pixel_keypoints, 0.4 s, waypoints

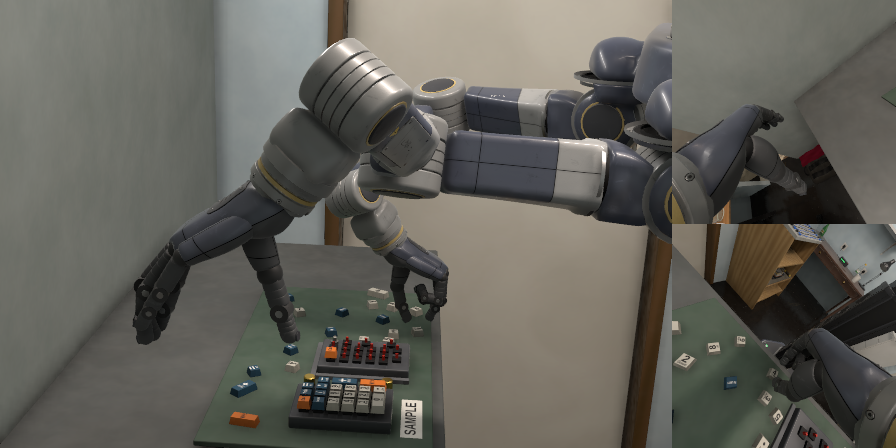R 131 142 1440, -2 95 30, 98 -4 19, 11, tips 15 28 124, 15 66 125, 7 44 74, -10 40 66, -22 39 60. L -99 88 786, -2 95 30, 99 5 -11, 96, tips 15 12 123, 21 -106 124, 4 -106 125, -13 -107 122, -28 -104 102. Base. Camera 607, 2 -95 -30

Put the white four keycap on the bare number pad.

R583544504572651504588649503t500504500i500496500m500500500r500500500l500500499 L383451500 B500500500
